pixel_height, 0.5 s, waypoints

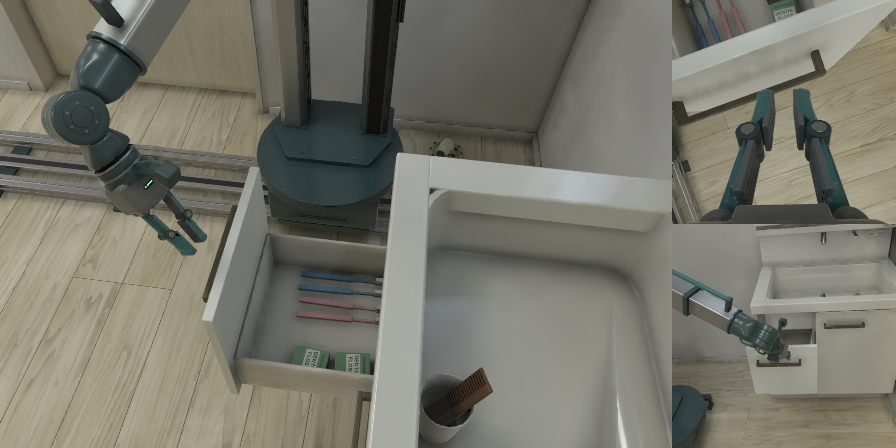R -211 671 480, 52 82 -25, -43 0 -90, 15. Camera 925, 1 80 61, 100 -1 0

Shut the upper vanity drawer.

R210246224494505487500
